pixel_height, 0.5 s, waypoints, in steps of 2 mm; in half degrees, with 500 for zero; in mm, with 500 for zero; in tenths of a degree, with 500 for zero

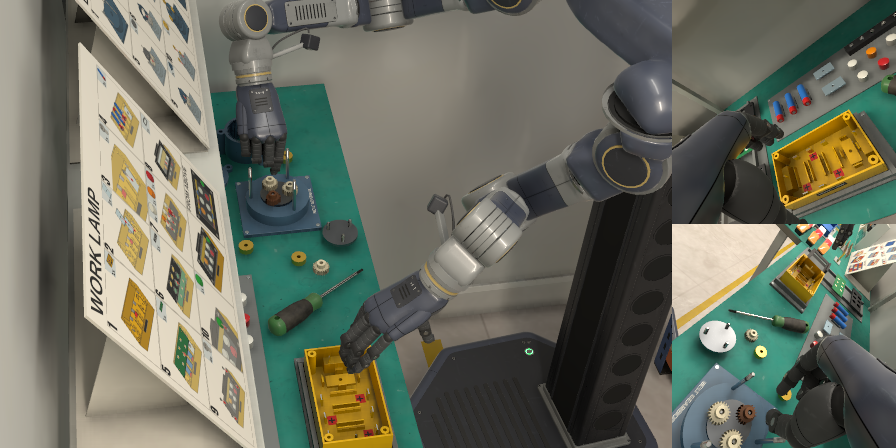R -70 1240 1397, 0 100 0, 26 0 -97, 7, tips 15 30 124, 15 62 125, 7 43 74, -10 40 66, -22 39 59. L 108 1207 986, 0 100 0, 96 0 27, 96, tips 15 12 123, 21 -106 124, 4 -106 125, -13 -107 122, -28 -104 102. Base. Camera 2146, 2 70 71, 100 -3 0

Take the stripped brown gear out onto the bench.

R271170443500500500500t500500500i500501500m499500500r500500500l500500500 L387343470500500500500 B500500500
